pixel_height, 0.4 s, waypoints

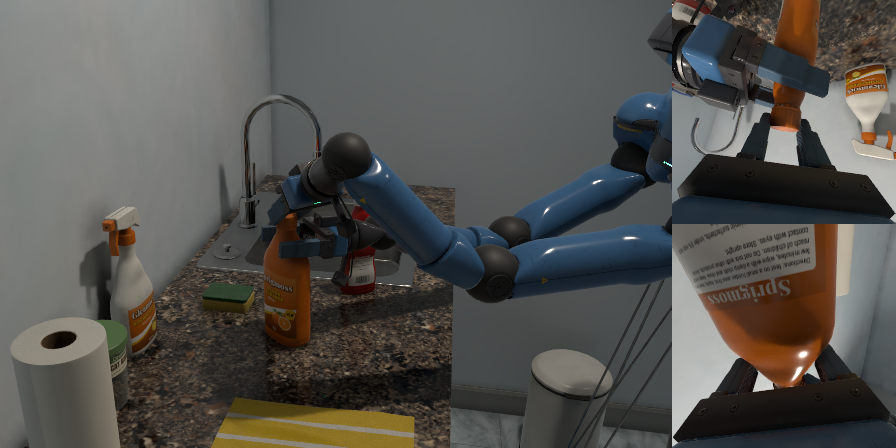R -98 478 1084, -88 -9 -47, 47 -1 -88, 71. L -81 427 1094, -46 65 61, -80 0 -60, 38. Camera 681, 1 38 93, 100 -2 0

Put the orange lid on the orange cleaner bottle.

R275249187501500498490 L283215248500532499490
